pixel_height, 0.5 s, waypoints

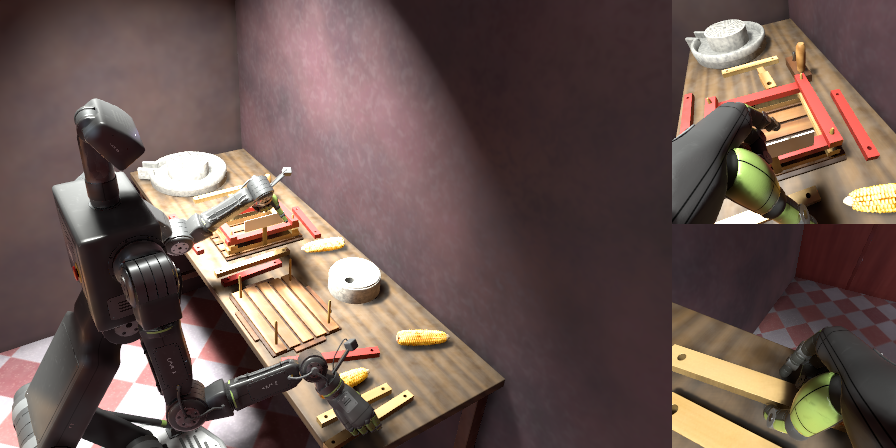R 139 1157 928, 38 88 29, 61 -1 -79, 21, tips 15 22 124, 15 71 125, 6 44 75, -10 40 66, -21 39 60. L -153 990 1627, 41 88 26, 55 -1 -84, 72, tips 15 12 123, 16 -105 124, 6 -44 74, -10 -40 66, -21 -39 59. Base. Camera 1175, 3 53 84, 100 -5 0

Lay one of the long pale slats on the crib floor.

R369419017500500500490t500506500i500491500m500500500r499500500l500500500 L275210185500500500499t500500500i500500500m500500500r500500500l500500500 B500500500
